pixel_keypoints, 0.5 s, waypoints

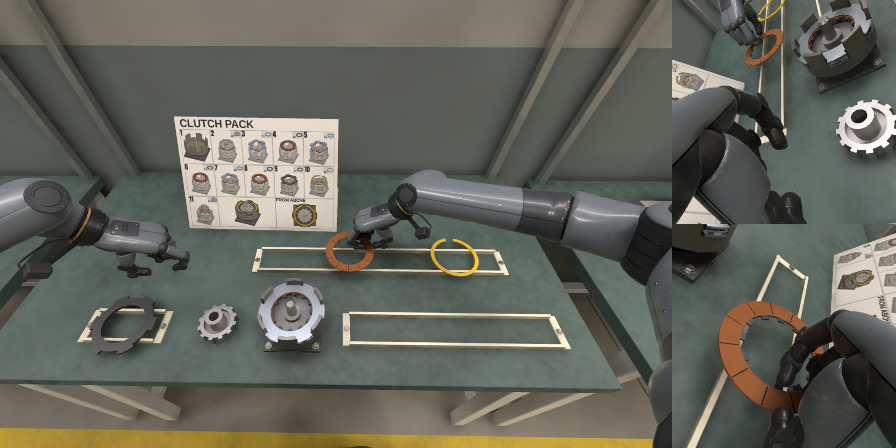R 79 57 737, -1 67 74, -99 -12 10, 8, tips 17 28 108, 25 61 110, 6 44 72, -13 40 64. L -346 93 588, 0 67 75, -94 25 -22, 24, tips 18 -19 108, 26 -74 109, 6 -44 74, -13 -41 67. Base. Camera 632, 0 -67 -74

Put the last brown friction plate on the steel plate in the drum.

R535476473534528475525527474t501504499i500495497m500500500r500500501 L298509500315573499342561501t500500500i500500500m500500500r500500500 B500500500
